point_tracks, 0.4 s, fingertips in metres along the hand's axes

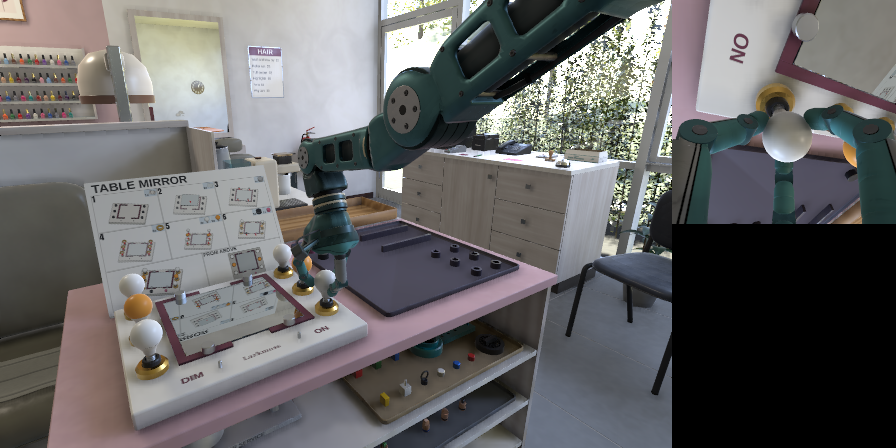R -18 113 746, -8 85 52, -42 -51 75, 36, tips 0 -24 152, 25 14 152, -23 13 152. Base. Camera 427, -2 -95 -30
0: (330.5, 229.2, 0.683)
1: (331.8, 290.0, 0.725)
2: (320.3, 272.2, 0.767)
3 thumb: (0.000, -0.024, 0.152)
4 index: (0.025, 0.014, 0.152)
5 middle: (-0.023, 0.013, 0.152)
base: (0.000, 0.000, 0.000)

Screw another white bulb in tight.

0: (313.0, 229.9, 0.687)
1: (318.6, 288.0, 0.733)
2: (328.8, 274.7, 0.763)
3 thumb: (0.000, -0.013, 0.147)
4 index: (0.008, 0.006, 0.145)
5 middle: (-0.005, 0.003, 0.144)
